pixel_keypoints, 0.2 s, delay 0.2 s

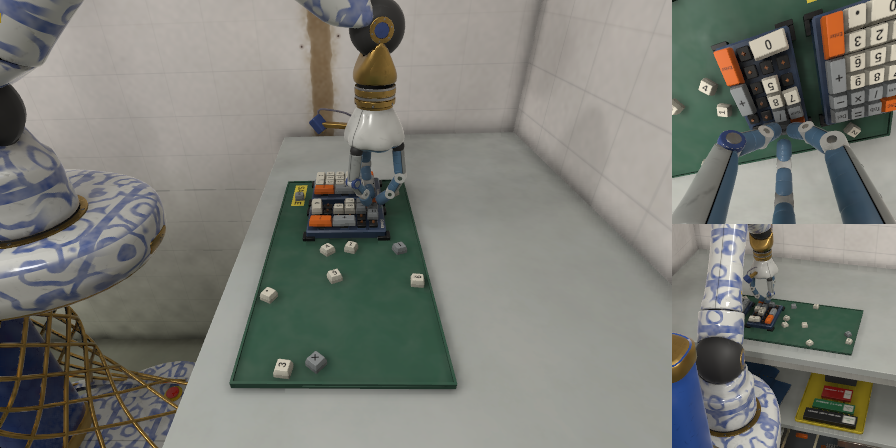R 60 -48 652, 2 85 53, 73 -38 57, 10, tips 0 -12 147, 11 6 147, -12 7 147. Base. Camera 372, -3 -84 -54

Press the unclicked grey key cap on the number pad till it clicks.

R537354504531462508539456500t500508500i494496500m507496500
